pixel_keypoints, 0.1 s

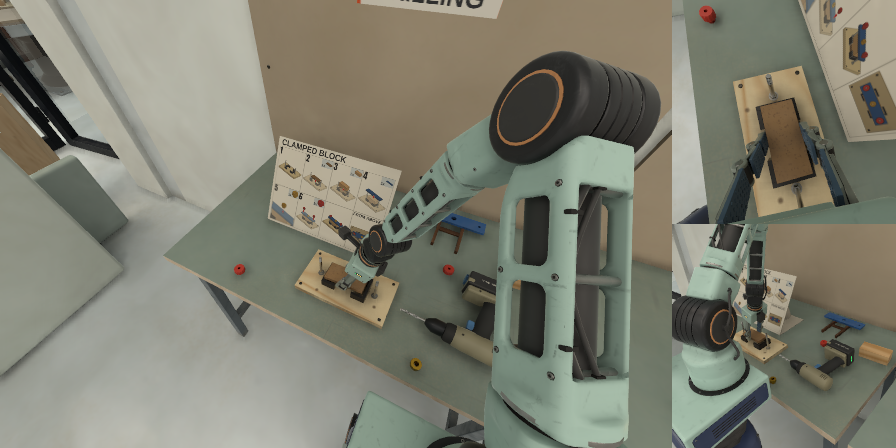R 31 147 809, -28 42 86, 45 -74 50, 55. Base. Head 26 49. Camera 772, 0 -66 -75

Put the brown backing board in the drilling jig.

R525558501505589505514562498
